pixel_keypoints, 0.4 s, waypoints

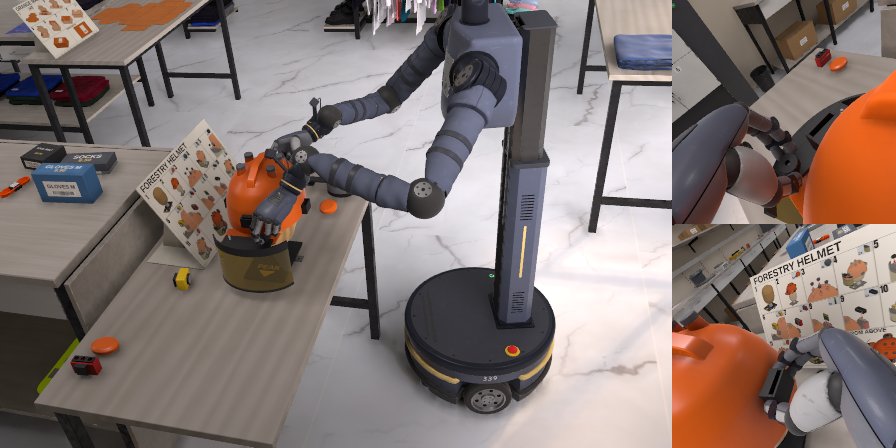R -160 -166 1875, -19 87 -46, -96 -7 26, 29, tips 16 25 124, 25 69 125, 8 69 125, -10 43 56, -22 42 51. L -183 29 1649, -17 79 59, 61 -38 69, 21, tips 16 -28 125, 24 -63 126, 6 -64 125, -10 -40 66, -22 -39 60. Base. Camera 1163, -9 -81 -58

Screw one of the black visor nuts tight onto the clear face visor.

R453363500450414501439412499t506544479i496475491m498478491r500499500l500500500 L429466489432516492424517507t501479493i498511496m500509496r500500496l501500496 B500500500
